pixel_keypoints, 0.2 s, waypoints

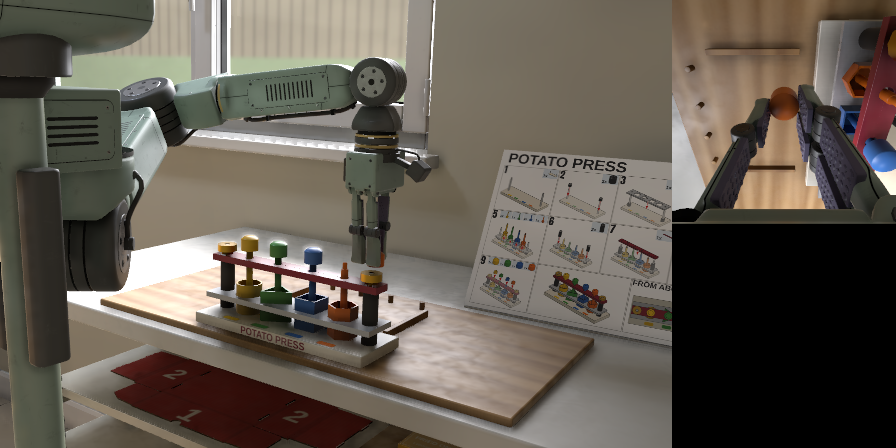R 55 39 1089, -2 98 20, -57 15 -81, 25. Base. Camera 1184, 3 -98 -19

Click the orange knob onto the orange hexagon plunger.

R523387466526509463514515470 B500500500
